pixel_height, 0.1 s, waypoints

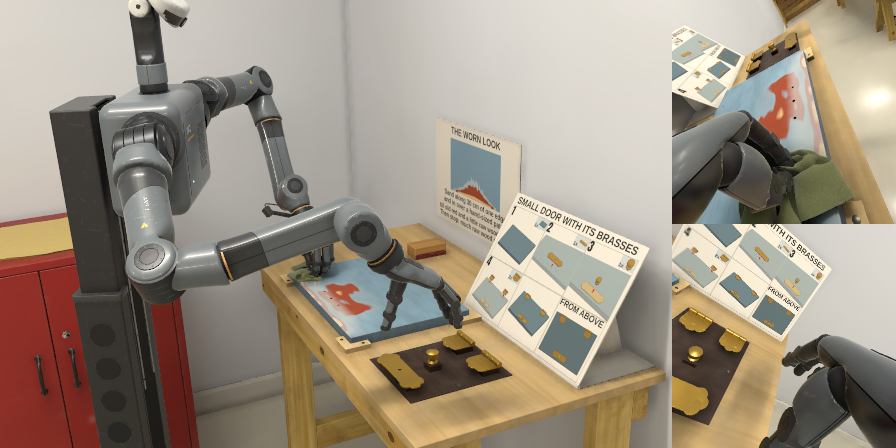R 116 607 1209, 0 100 0, 98 0 21, 96, tips 17 -13 122, 29 106 123, 6 107 125, -18 107 121. L -97 759 1821, -5 100 -6, -67 1 74, 0, tips 15 -44 120, 25 -58 125, 6 -57 124, -13 -50 121. Camera 803, -2 33 94, 100 5 0

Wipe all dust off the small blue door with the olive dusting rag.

R418318195500501500500t500500500r500500500 L334293039500500500500t506472484i498523489m500510495r500499500
